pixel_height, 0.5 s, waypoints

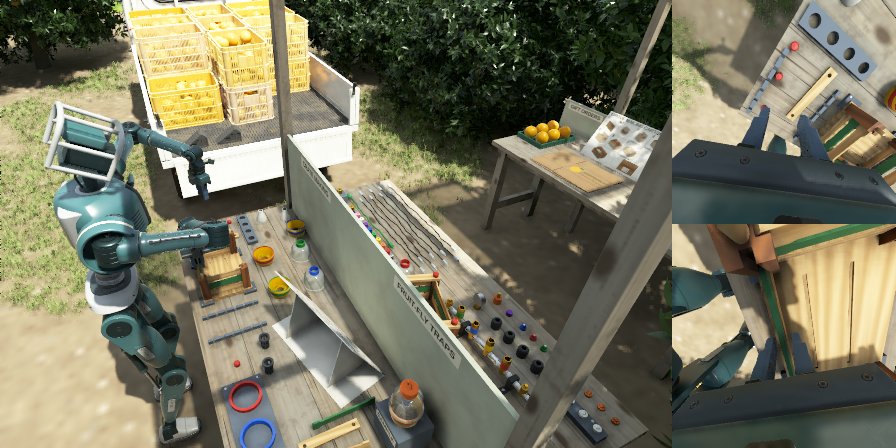R -569 1218 1308, 0 100 0, 91 0 41, 22. L -606 1082 1632, 0 100 0, 72 0 -69, 40. Base. Camera 1297, 0 61 79, 100 0 0

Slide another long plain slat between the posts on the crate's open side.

R196256128500500500500 B500500500
